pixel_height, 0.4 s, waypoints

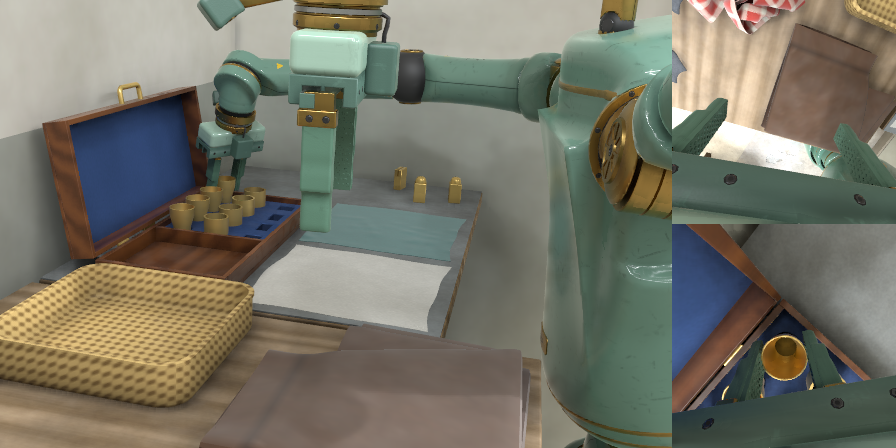R -186 359 1374, -17 95 24, 76 -3 65, 38. L 3 152 574, 0 100 0, 14 0 99, 110. Base. Camera 411, 2 29 96, 100 -5 0

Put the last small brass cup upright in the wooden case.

R222186047500500500493 L328191259 B500500500
